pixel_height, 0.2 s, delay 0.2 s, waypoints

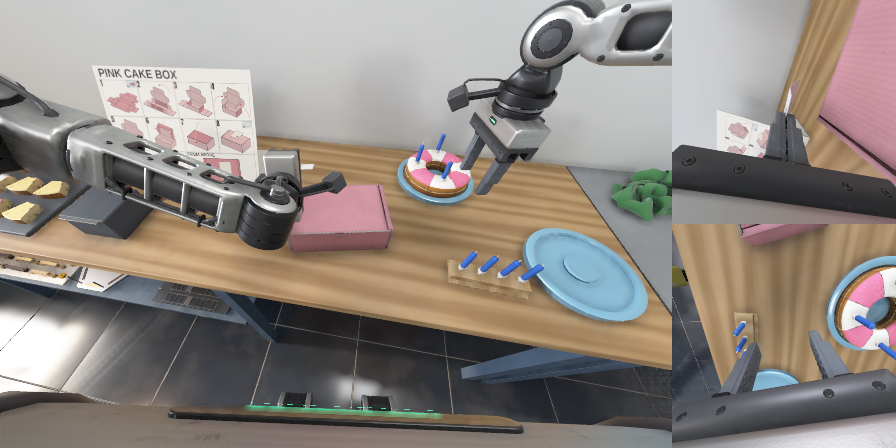R 261 281 335, 0 100 0, -4 0 100, 60. L -82 293 369, 0 38 93, 0 93 -38, 0. Base. Head 2 52. Camera 477, 0 79 62, 100 0 0

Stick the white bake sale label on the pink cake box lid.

R474175196501500500500 L317175187500498500500
